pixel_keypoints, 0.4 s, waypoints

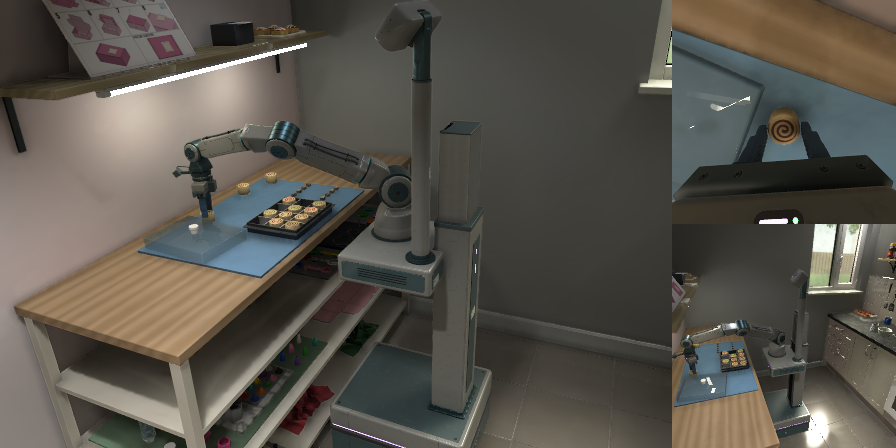R -460 -46 1972, 5 91 40, 6 -41 91, 48. Base. Camera 781, -6 -91 -40

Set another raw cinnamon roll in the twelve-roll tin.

R366420492369472495374463490 B500500500
